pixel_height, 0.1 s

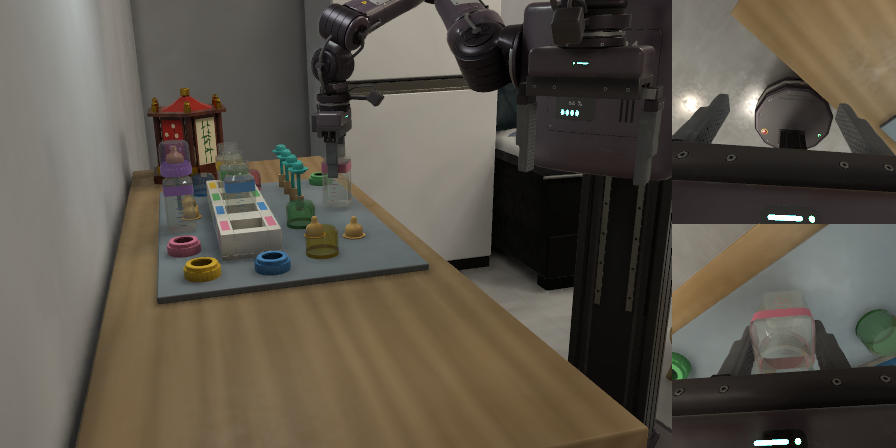R -9 290 1305, 0 100 0, -22 0 -97, 54. L 253 154 670, 0 100 0, -77 0 63, 110. Base. Camera 384, -1 30 95, 100 3 0

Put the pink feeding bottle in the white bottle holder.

R335154123500500500494 L581165230500500500500 B500500500
